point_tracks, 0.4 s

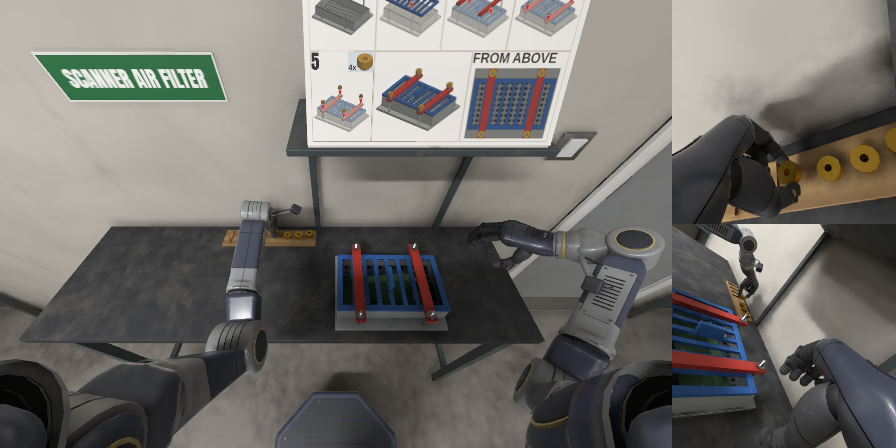R 377 75 603, -31 45 84, -76 -65 7, 65, tips 15 7 124, 21 86 126, 4 87 125, -12 87 122, -28 89 109. L -218 26 832, 0 66 75, 27 72 -64, 10, tips 15 -30 124, 15 -66 125, 6 -44 67, -10 -40 59, -21 -40 54. Base. Head 0 49. Camera 685, 0 -66 -75
0: (530.3, 232.9, 0.503)
1: (496.6, 263.5, 0.600)
2: (469.9, 241.7, 0.606)
3: (0.015, 0.007, 0.124)
4: (0.021, 0.086, 0.126)
5: (0.004, 0.087, 0.125)
6: (-0.012, 0.087, 0.122)
7: (-0.028, 0.089, 0.109)
10: (265.2, 205.8, 0.742)
11: (273.3, 233.5, 0.822)
12: (272.4, 227.1, 0.841)
13: (0.015, -0.030, 0.124)
14: (0.015, -0.066, 0.125)
15: (0.006, -0.044, 0.067)
16: (-0.010, -0.040, 0.059)
17: (-0.021, -0.040, 0.054)
base: (0.000, 0.000, 0.000)
head: (0.001, 0.850)

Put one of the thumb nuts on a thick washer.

0: (530.2, 232.9, 0.503)
1: (496.5, 263.5, 0.600)
2: (469.9, 241.7, 0.606)
3: (0.015, 0.006, 0.124)
6: (-0.013, 0.087, 0.122)
10: (268.1, 202.5, 0.701)
11: (275.8, 230.9, 0.784)
12: (275.6, 226.4, 0.797)
13: (0.016, -0.041, 0.120)
14: (0.017, -0.053, 0.122)
15: (0.006, -0.044, 0.063)
16: (-0.010, -0.041, 0.057)
17: (-0.021, -0.041, 0.051)
